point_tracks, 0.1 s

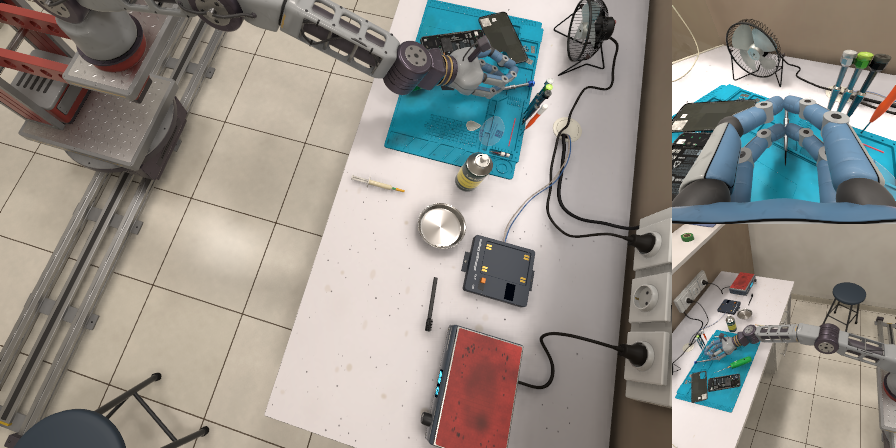R 375 -334 822, 93 -10 34, 20 94 -28, 0, tips 18 -6 146, 18 7 146, -18 8 146, -18 -6 146. Base. Camera 773, -3 -29 -96
0: (459.4, 70.4, 0.781)
1: (502.2, 68.9, 0.825)
2: (505.2, 76.3, 0.820)
3: (0.018, -0.006, 0.146)
4: (0.018, 0.007, 0.146)
5: (-0.018, 0.008, 0.146)
6: (-0.018, -0.006, 0.146)
base: (0.000, 0.000, 0.000)

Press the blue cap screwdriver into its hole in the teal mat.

0: (463.4, 68.4, 0.786)
1: (504.9, 69.6, 0.833)
2: (507.8, 78.5, 0.827)
3: (0.018, -0.012, 0.146)
4: (0.018, 0.012, 0.146)
5: (-0.018, 0.013, 0.146)
6: (-0.018, -0.013, 0.146)
